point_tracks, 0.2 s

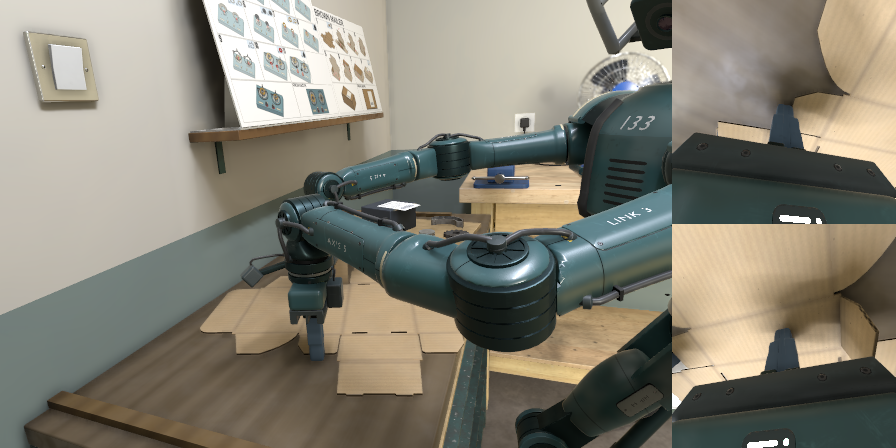R -13 137 851, 5 98 17, 13 -18 98, 0. L -29 193 656, 7 97 24, 9 -25 96, 0. Base. Camera 1165, -7 -96 -26
0: (325.0, 232.8, 0.831)
1: (327.5, 294.1, 0.842)
2: (328.9, 290.7, 0.861)
10: (309.5, 276.0, 0.627)
11: (317.0, 346.5, 0.666)
12: (315.2, 353.5, 0.646)
base: (0.000, 0.000, 0.000)

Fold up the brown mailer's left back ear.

0: (325.2, 238.2, 0.834)
1: (327.9, 299.4, 0.843)
2: (329.4, 295.8, 0.864)
10: (308.9, 272.8, 0.629)
11: (317.6, 340.3, 0.675)
12: (315.9, 347.8, 0.656)
